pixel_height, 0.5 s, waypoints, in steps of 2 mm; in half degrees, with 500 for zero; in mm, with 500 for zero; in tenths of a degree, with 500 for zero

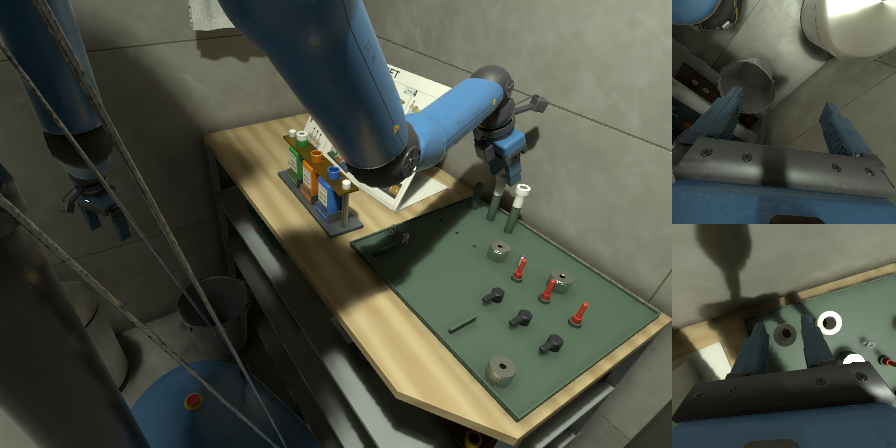R 372 438 758, 44 88 20, 42 0 -91, 41. L -579 683 842, 0 100 0, -92 0 40, 94. Base. Camera 1290, 2 61 79, 100 -2 0

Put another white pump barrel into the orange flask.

R504172425500500500474 L108229303 B500500500
